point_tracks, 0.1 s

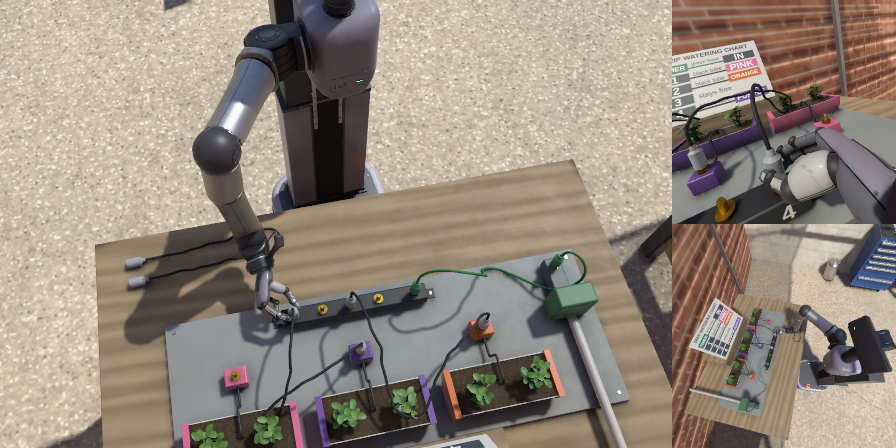R -98 199 1434, 79 59 17, -47 77 -43, 13, tips 21 25 103, 21 51 106, 6 50 104, -9 37 47. Base. Camera 2263, 0 -44 -90
0: (247.5, 281.3, 1.413)
1: (294.8, 305.9, 1.441)
2: (287.5, 317.9, 1.427)
3: (0.021, 0.025, 0.103)
4: (0.021, 0.051, 0.106)
5: (0.006, 0.050, 0.104)
6: (-0.009, 0.037, 0.047)
base: (0.000, 0.000, 0.000)

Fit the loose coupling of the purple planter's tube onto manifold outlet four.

0: (247.7, 281.3, 1.413)
1: (293.6, 308.0, 1.439)
2: (289.1, 315.5, 1.431)
3: (0.018, 0.062, 0.084)
4: (0.016, 0.030, 0.096)
5: (0.004, 0.033, 0.095)
6: (-0.009, 0.036, 0.047)
